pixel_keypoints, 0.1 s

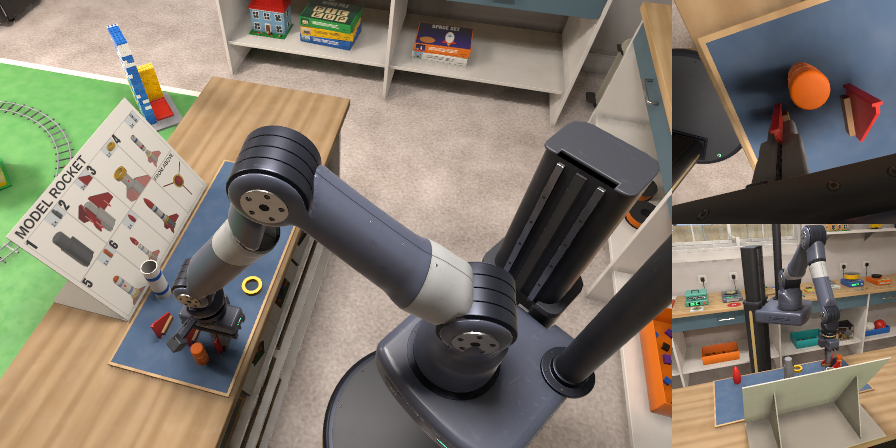R -236 237 995, 0 62 79, -97 -20 16, 2. Base. Camera 970, 0 -61 -79

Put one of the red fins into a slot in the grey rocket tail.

R374627497390670498382667497 B500500500
